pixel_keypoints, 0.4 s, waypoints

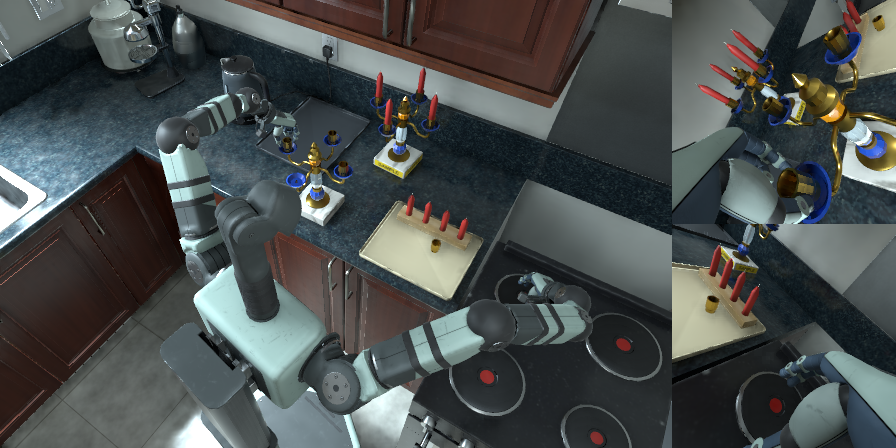R 479 185 1198, -23 55 80, 29 -75 59, 74, tips 12 -4 104, 20 83 105, 5 83 105, -8 34 55. L -147 -251 1432, 0 61 79, -90 35 -27, 18, tips 13 -18 104, 12 -60 106, 5 -38 58, -8 -35 52. Base. Camera 1212, -1 -62 -78

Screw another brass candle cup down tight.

R713574500684632498686582502t500499500i500499500m500500500r500500500 L448329500448378502454374499t497487498i502514498m500500500r500500500 B500500500
